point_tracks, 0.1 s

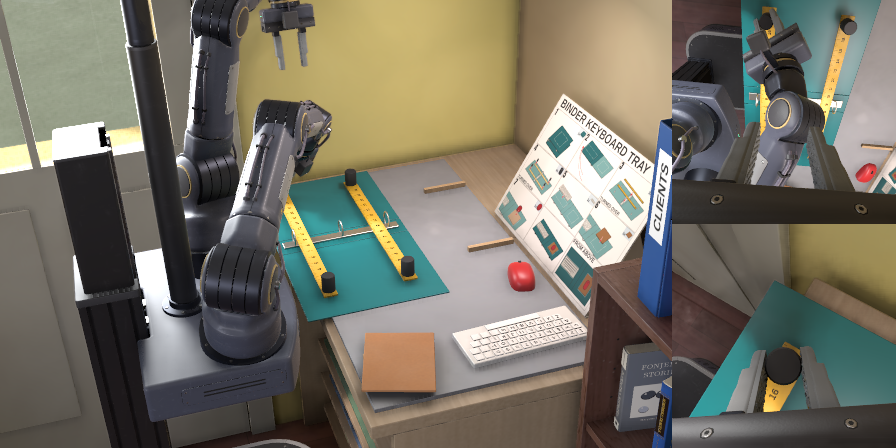R -130 -99 2239, -35 59 73, 64 -42 65, 27. L -95 -356 2066, 12 95 29, 96 -18 21, 39. Base. Camera 1111, -6 -86 -51
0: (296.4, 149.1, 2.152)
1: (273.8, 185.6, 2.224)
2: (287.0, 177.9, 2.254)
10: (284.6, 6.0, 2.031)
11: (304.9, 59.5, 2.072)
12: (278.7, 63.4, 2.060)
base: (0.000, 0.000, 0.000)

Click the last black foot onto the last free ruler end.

0: (296.8, 149.7, 2.153)
1: (278.0, 183.9, 2.234)
2: (283.7, 180.6, 2.247)
10: (284.6, 6.1, 2.031)
11: (304.8, 59.5, 2.072)
12: (278.7, 63.4, 2.060)
